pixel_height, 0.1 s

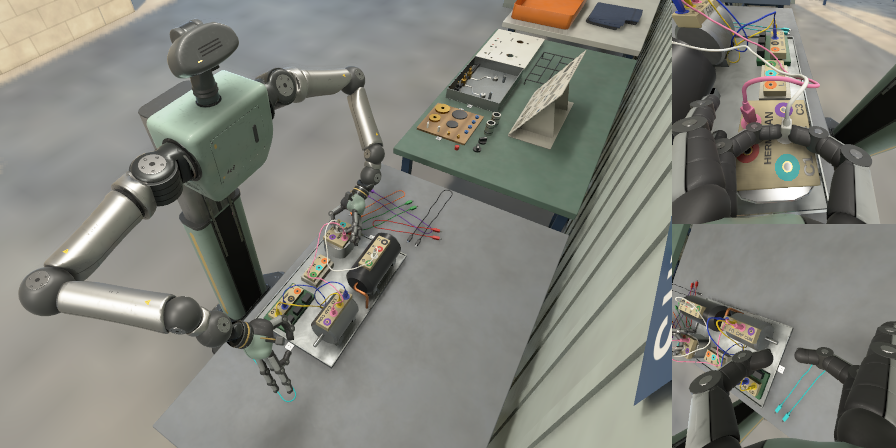R -147 999 476, 61 77 19, -11 32 -94, 22, tips 0 -21 129, 23 101 131, 0 19 130, -23 103 129. L -37 1169 994, -54 48 -70, -78 2 62, 4, tips 0 13 129, 23 -78 145, 0 -8 131, -23 -78 145. Base. Camera 1247, -3 75 66, 100 4 0

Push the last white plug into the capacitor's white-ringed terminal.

R291345249500500500499t500501500i500503498m500500500r500500500 L336230077500500500496t500500499i500500500m500501500r500500500 B500500500
